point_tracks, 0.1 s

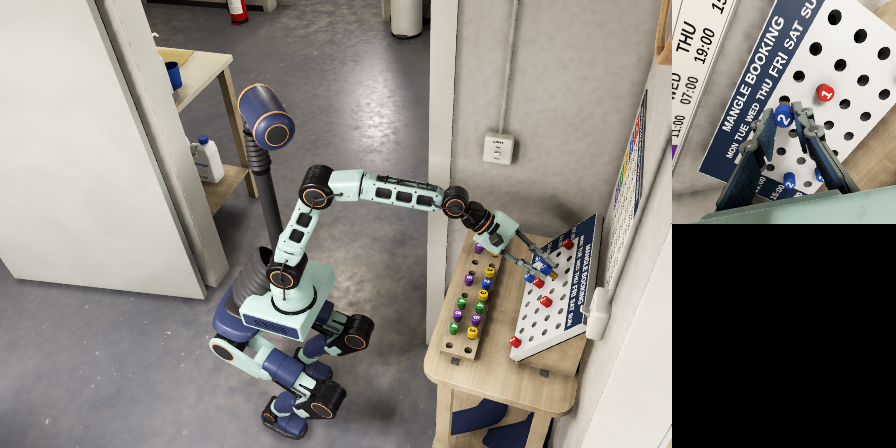R 524 108 1469, 81 58 10, -59 81 7, 24. Base. Camera 2115, -10 -73 -68
0: (504.6, 238.3, 1.457)
1: (546.7, 258.6, 1.468)
2: (536.1, 272.5, 1.471)
base: (0.000, 0.000, 0.000)

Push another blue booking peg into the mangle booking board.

0: (509.9, 243.3, 1.460)
1: (548.9, 267.3, 1.472)
2: (544.0, 273.6, 1.473)
